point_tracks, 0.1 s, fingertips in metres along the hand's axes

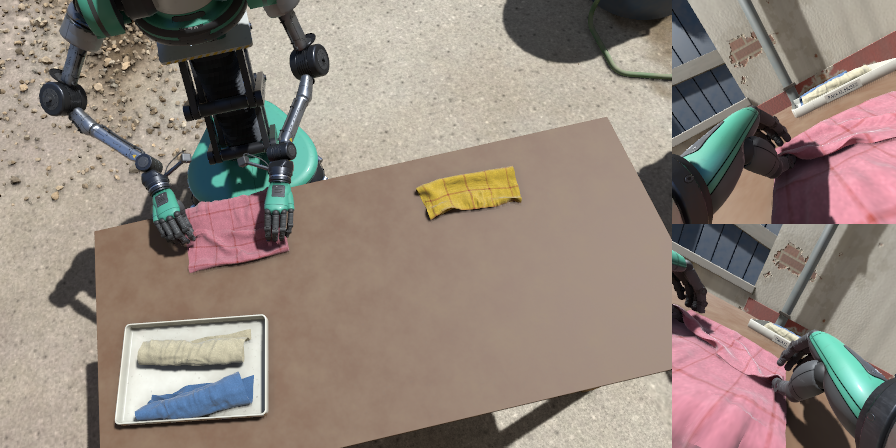R -394 29 1480, 44 79 43, 16 40 -90, 20, tips 15 29 125, 21 64 126, 4 64 125, -13 64 122, -27 67 110. L -173 26 1465, -9 90 42, -6 -43 90, 20, tips 15 -29 125, 21 -64 125, 4 -65 125, -12 -64 122, -27 -67 109. Base. Camera 2154, -7 -42 -91
0: (164.1, 197.8, 1.428)
1: (190.0, 230.6, 1.498)
2: (188.8, 236.8, 1.462)
3 thumb: (0.015, 0.029, 0.125)
4 index: (0.021, 0.064, 0.126)
5 middle: (0.004, 0.064, 0.125)
6 ring: (-0.013, 0.064, 0.122)
7 little: (-0.027, 0.067, 0.110)
10: (272.1, 191.4, 1.414)
11: (270.7, 229.5, 1.483)
12: (270.0, 236.2, 1.446)
13 thumb: (0.015, -0.029, 0.125)
14 index: (0.021, -0.064, 0.125)
15 middle: (0.004, -0.065, 0.125)
16 ring: (-0.012, -0.064, 0.122)
17 little: (-0.027, -0.067, 0.109)
base: (0.000, 0.000, 0.000)

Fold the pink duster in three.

0: (163.6, 197.7, 1.427)
1: (189.5, 230.5, 1.497)
2: (188.3, 236.8, 1.461)
7 little: (-0.028, 0.066, 0.110)
10: (272.6, 190.8, 1.413)
11: (271.2, 229.0, 1.482)
12: (270.4, 235.7, 1.446)
13 thumb: (0.015, -0.029, 0.124)
14 index: (0.021, -0.065, 0.126)
16 ring: (-0.012, -0.065, 0.122)
